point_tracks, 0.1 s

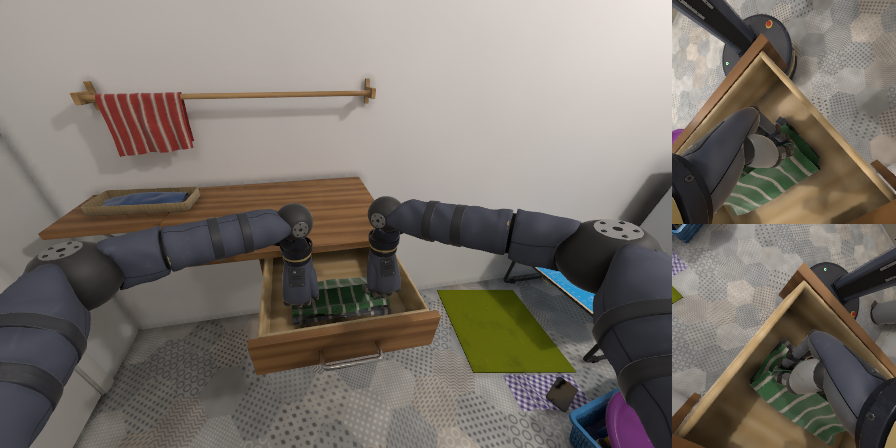R 112 154 642, -13 42 90, 20 90 -39, 0, tips 14 39 125, 21 48 125, 6 48 126, -12 47 122, -28 49 109. L -98 172 614, -4 41 91, -5 -91 41, 0, tips 16 -42 125, 21 -53 126, 4 -46 125, -13 -47 122, -28 -49 109. Base. Head 0 33. Camera 1218, 0 -84 -54
0: (394.3, 271.3, 0.535)
1: (377.4, 279.0, 0.646)
2: (379.5, 286.7, 0.638)
3: (0.014, 0.039, 0.125)
4: (0.021, 0.048, 0.125)
5: (0.006, 0.048, 0.126)
6: (-0.012, 0.047, 0.122)
7: (-0.028, 0.049, 0.109)
10: (289.1, 283.6, 0.505)
11: (295.5, 288.6, 0.618)
12: (295.4, 296.9, 0.610)
13: (0.016, -0.042, 0.125)
14: (0.021, -0.053, 0.126)
15: (0.004, -0.046, 0.125)
16: (-0.013, -0.047, 0.122)
17: (-0.028, -0.049, 0.109)
base: (0.000, 0.000, 0.000)
head: (0.001, 0.575)

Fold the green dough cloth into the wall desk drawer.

0: (396.3, 275.7, 0.530)
1: (379.0, 284.0, 0.640)
2: (381.2, 291.8, 0.632)
3: (0.020, 0.076, 0.105)
4: (0.019, 0.030, 0.116)
5: (0.005, 0.037, 0.120)
6: (-0.012, 0.048, 0.122)
10: (289.4, 287.6, 0.502)
11: (296.0, 293.7, 0.614)
12: (295.9, 302.1, 0.605)
13: (0.020, -0.078, 0.105)
14: (0.019, -0.029, 0.115)
15: (0.005, -0.037, 0.120)
